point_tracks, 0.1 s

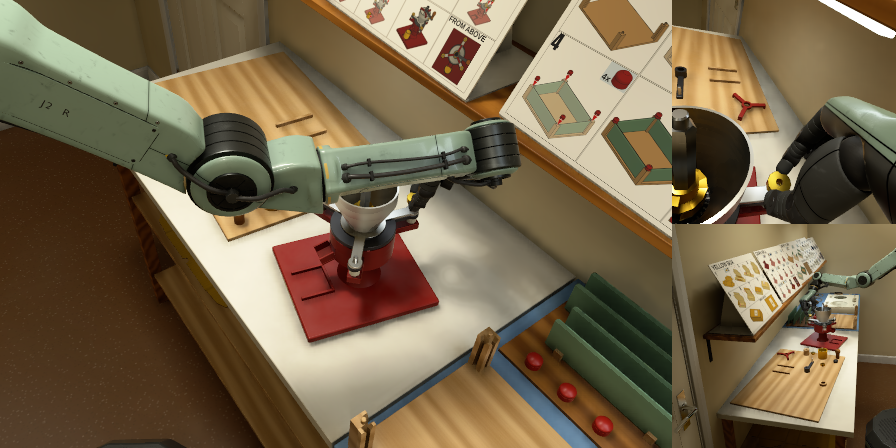R 141 -50 1032, -28 62 73, 16 -72 67, 9, tips 20 37 148, 21 76 150, 8 54 76, -13 52 68. Base. Camera 885, 3 -70 -71
0: (444.7, 145.0, 0.944)
1: (415.2, 200.1, 1.022)
2: (416.4, 188.6, 1.041)
3: (0.020, 0.037, 0.148)
4: (0.021, 0.076, 0.150)
5: (0.008, 0.054, 0.076)
6: (-0.013, 0.052, 0.068)
base: (0.000, 0.000, 0.000)

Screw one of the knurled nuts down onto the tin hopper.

0: (444.3, 146.6, 0.946)
1: (415.0, 199.6, 1.027)
2: (415.8, 191.7, 1.041)
3: (0.022, 0.050, 0.144)
4: (0.023, 0.062, 0.146)
5: (0.008, 0.053, 0.077)
